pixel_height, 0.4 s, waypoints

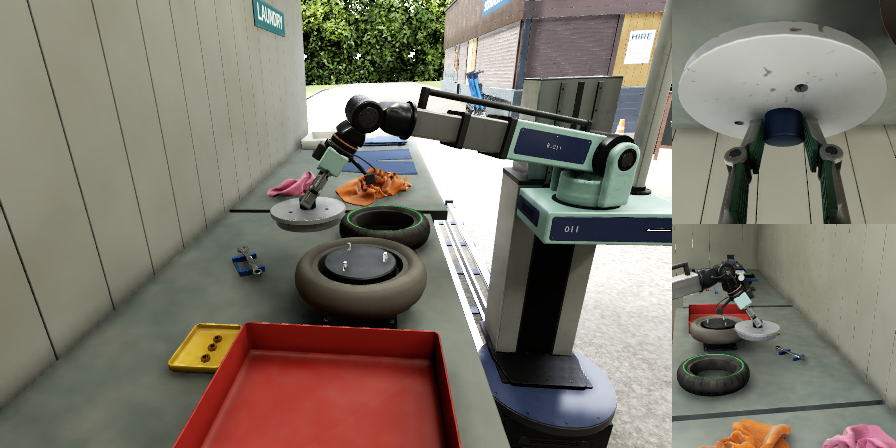R -72 263 857, -56 82 4, -7 0 -100, 37. Base. Camera 429, -1 36 93, 100 3 0

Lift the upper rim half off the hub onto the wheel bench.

R308229082500503500463 B500500500
